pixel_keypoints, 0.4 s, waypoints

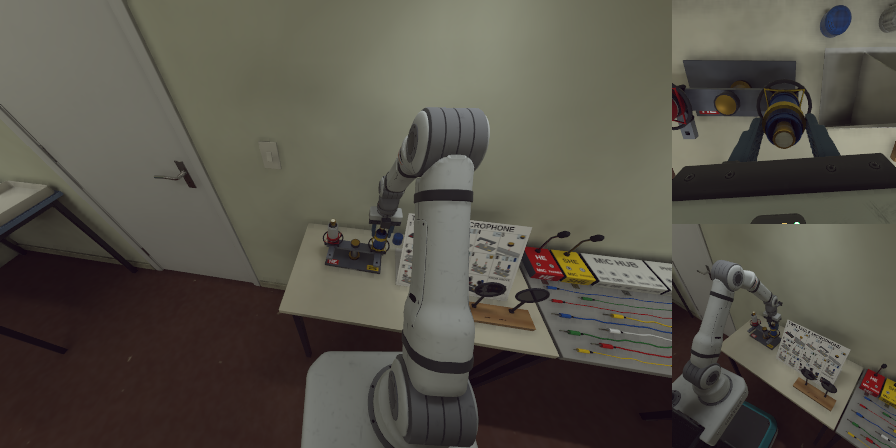R 174 37 883, 0 68 73, 100 7 -7, 49. Base. Camera 849, 0 -69 -72

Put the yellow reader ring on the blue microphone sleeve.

R547491537535522532550524533 B500500500
